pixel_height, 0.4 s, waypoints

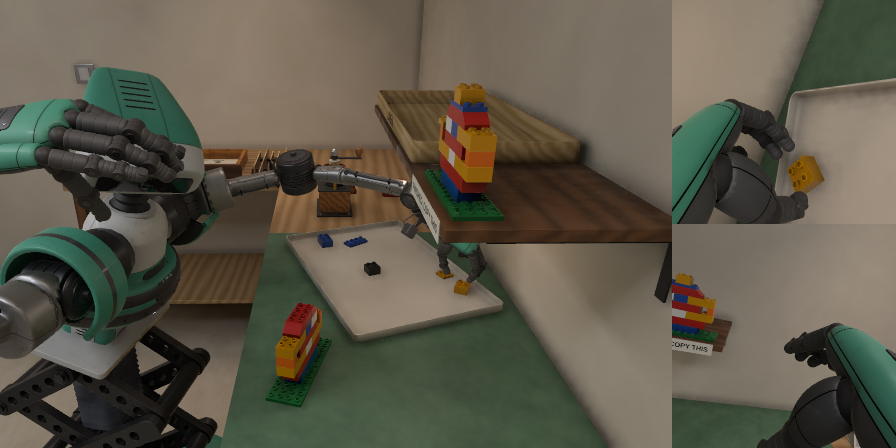R -193 157 470, 65 70 30, 76 -59 -27, 96, tips 15 -12 123, 21 106 124, 4 106 125, -13 107 122, -28 104 102. L 288 559 1051, 12 96 26, -89 -2 45, 40, tips 15 -19 124, 24 -74 126, 7 -74 125, -10 -40 66, -22 -39 60. Base. Camera 621, 0 39 92, 100 -1 0

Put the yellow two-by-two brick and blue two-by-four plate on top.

R133183463500500500500i500500500m500500500r500500500 L465270059501501498499t500501500i500500500m500500500r500500500l500500500 B500499500
